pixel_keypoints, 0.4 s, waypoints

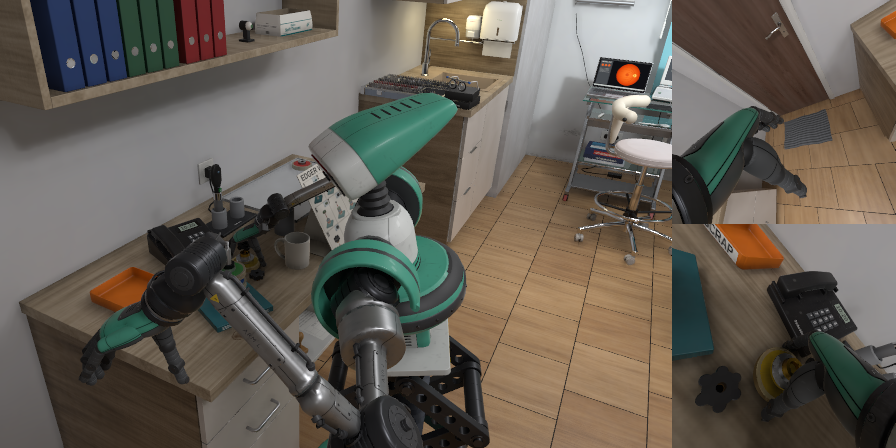R -285 118 1717, -4 89 45, -99 -10 11, 96, tips 15 -12 123, 23 102 126, 6 107 126, -10 40 66, -22 39 60. L -272 206 765, -3 89 46, 99 9 -12, 96, tips 15 12 123, 21 -106 124, 4 -106 125, -13 -107 122, -28 -104 102. Base. Camera 914, 3 -89 -46

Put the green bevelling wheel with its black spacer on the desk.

R405486476425541474388536473t500500500i500503499m500499500r500500500l500500499 L294612500 B500500500
